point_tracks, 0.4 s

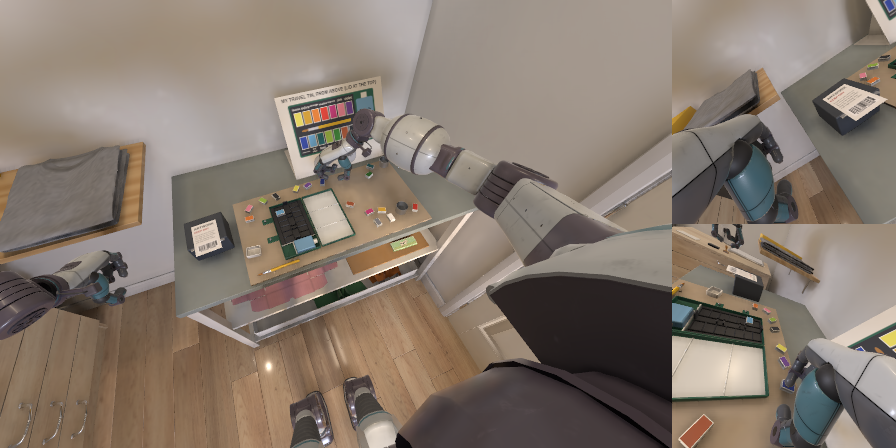R -11 -173 939, 0 62 79, -99 -9 8, 17, tips 24 32 133, 26 85 136, 9 54 92. L -557 158 641, 0 56 83, 38 77 -52, 17, tips 24 -32 133, 26 -84 135, 8 -54 93. Camera 733, 0 -55 -83
0: (331.8, 151.6, 0.845)
1: (337.0, 178.5, 0.938)
2: (327.4, 177.7, 0.940)
3: (0.024, 0.032, 0.133)
4: (0.026, 0.085, 0.136)
5: (0.009, 0.054, 0.092)
10: (83.5, 264.2, 0.541)
11: (122.2, 289.7, 0.631)
12: (123.2, 277.2, 0.650)
13: (0.024, -0.032, 0.133)
14: (0.026, -0.084, 0.135)
15: (0.008, -0.054, 0.093)

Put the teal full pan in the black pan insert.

0: (358.3, 140.8, 0.878)
1: (360.2, 167.5, 0.972)
2: (351.2, 165.2, 0.980)
3: (0.024, 0.031, 0.133)
5: (0.009, 0.054, 0.093)
10: (83.5, 264.1, 0.541)
11: (122.2, 289.7, 0.631)
12: (123.2, 277.1, 0.651)
